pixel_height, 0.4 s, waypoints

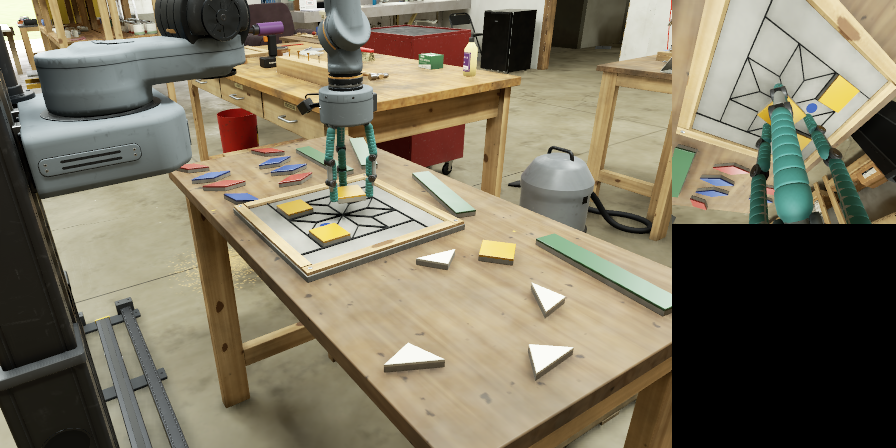R 9 381 964, 0 100 0, 26 0 -96, 67. Base. Camera 451, -2 43 90, 100 4 0

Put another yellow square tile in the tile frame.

R352178068500481500496 B500500500
